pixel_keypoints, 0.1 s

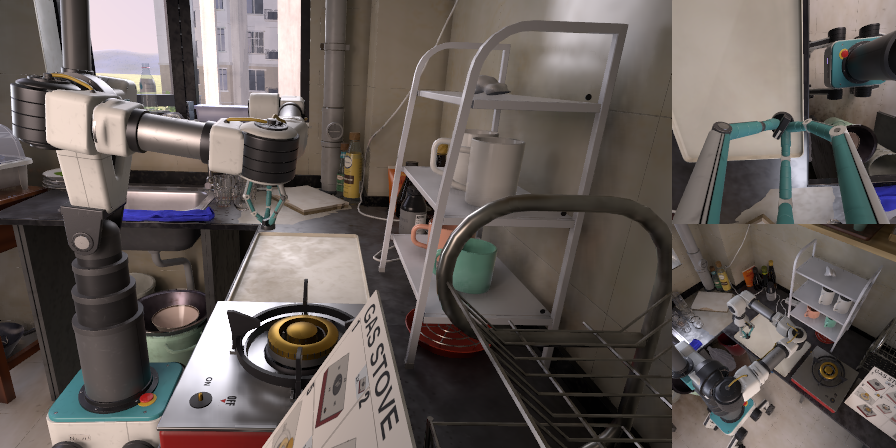R -186 -11 1164, -3 94 33, -85 -20 50, 6, tips 0 -14 198, 5 6 197, -5 6 197. Base. Camera 465, 3 -95 -32

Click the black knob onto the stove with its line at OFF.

R426423435431494434422490440t500519493i482486491m518486491
